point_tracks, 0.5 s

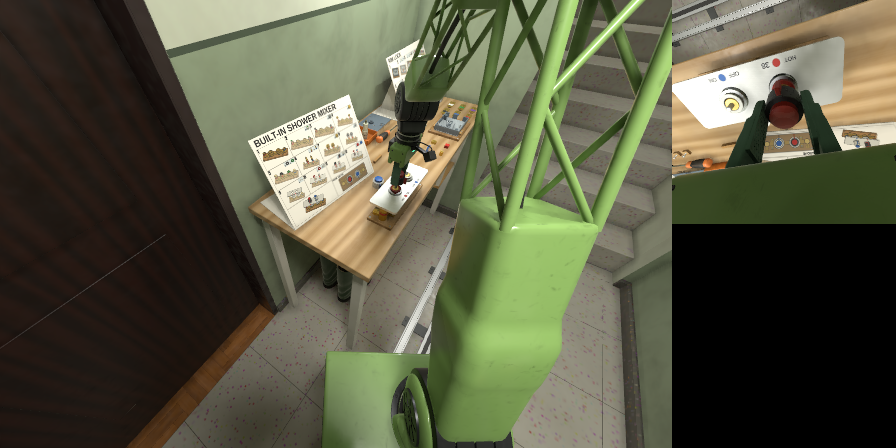R 194 -139 796, 0 65 76, -57 62 -53, 41. Camera 641, 0 -66 -75
0: (404.6, 145.1, 0.705)
1: (400.9, 173.9, 0.812)
2: (392.3, 184.1, 0.779)

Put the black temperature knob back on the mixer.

0: (403.9, 148.0, 0.713)
1: (399.7, 176.9, 0.817)
2: (392.5, 185.5, 0.790)
